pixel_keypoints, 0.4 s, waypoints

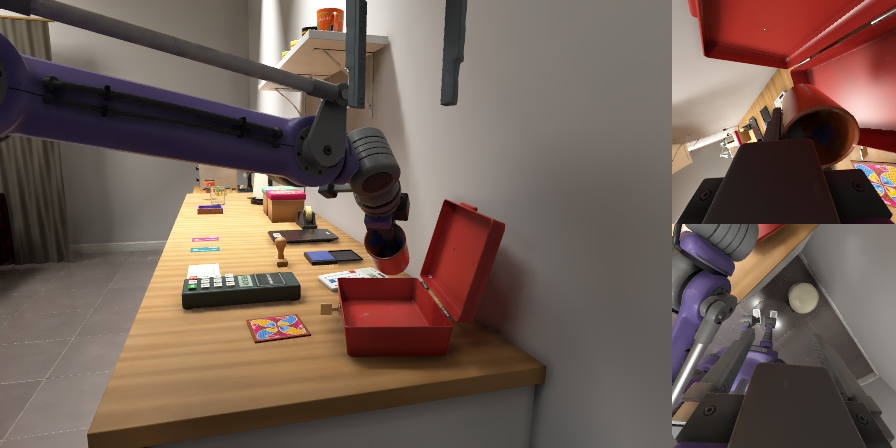R 60 -122 414, -1 98 18, 87 10 -48, 80. L 99 23 792, 23 44 87, -18 90 -40, 6. Camera 323, 1 -98 -18

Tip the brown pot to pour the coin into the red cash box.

R567117499 L547490487559515506560499496
